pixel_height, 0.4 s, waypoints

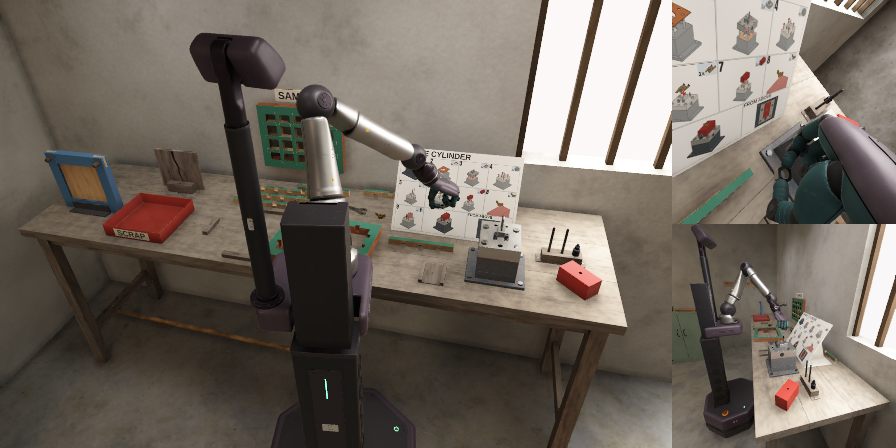R 299 883 1341, -1 100 0, 99 1 14, 7, tips 17 30 107, 19 58 108, 6 45 64, -10 41 58, -21 41 53. Base. Camera 1055, -3 57 82, 100 5 0

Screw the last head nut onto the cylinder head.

R495208221501482499496t500502499i501496498m500500500r500499500l501500501 B500500500
